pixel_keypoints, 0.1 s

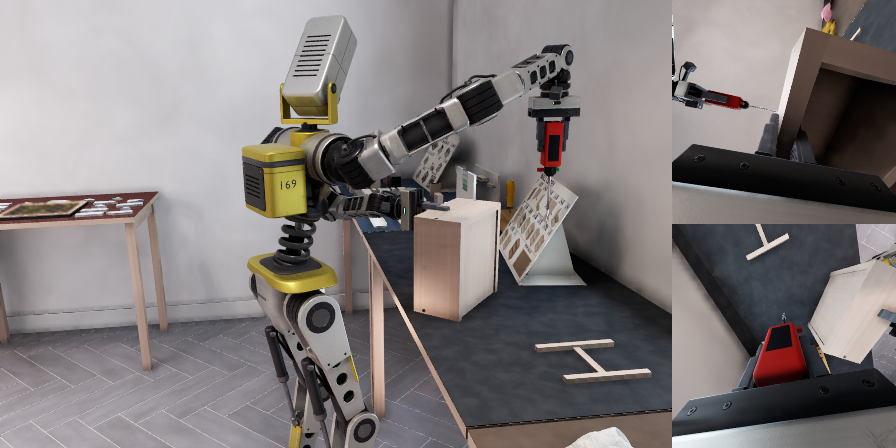R 527 -189 1456, 4 97 26, -100 1 9, 42. L 286 -28 1572, 80 13 -58, 3 97 25, 16. Base. Camera 1432, -3 -97 -25

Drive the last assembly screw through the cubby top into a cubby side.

R699294522707366523686368520 L567475500606489498606477501 B500500500
